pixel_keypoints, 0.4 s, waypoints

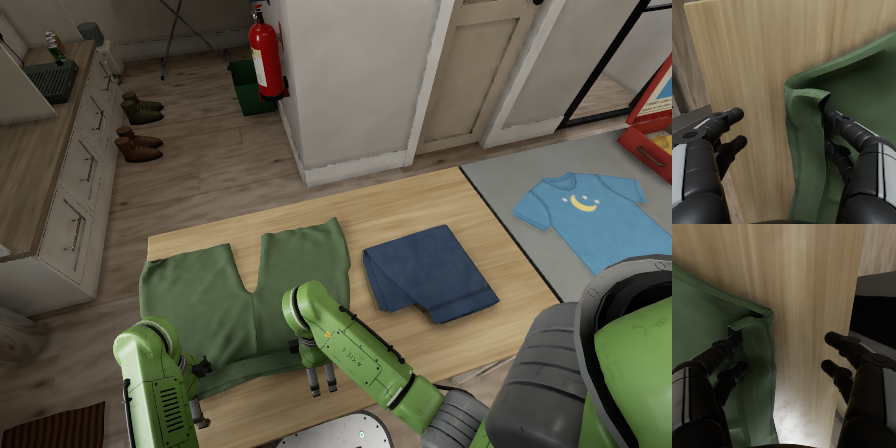R -39 332 748, 5 73 68, 25 65 -72, 91, tips 18 -54 146, 18 54 146, -18 53 146, -18 -54 147. L -305 386 708, 5 73 69, -24 -66 71, 90, tips 19 53 147, 18 -53 147, -18 -53 147, -18 54 147. Base. Camera 1652, 0 -59 -81

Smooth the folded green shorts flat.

R479685485480689488490763474t500500499i500500500m500500500r500500499 L341738485364738481360812482t500500500i500500500m500500500r500500500 B500500500
